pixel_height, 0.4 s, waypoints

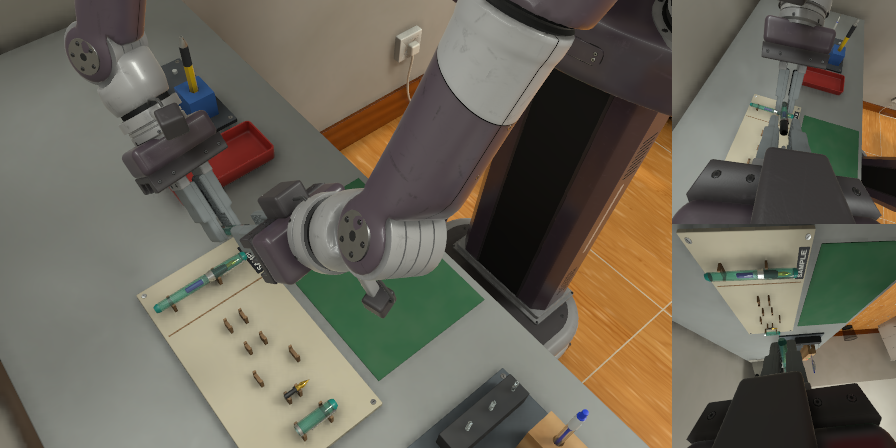R -130 580 412, 47 73 -49, 69 4 72, 11. L -84 531 371, -56 67 48, 69 5 72, 17. Base. Camera 721, 0 81 58, 100 0 0

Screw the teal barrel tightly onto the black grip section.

R221225141496506504490 L254230190561427447500 B500500500
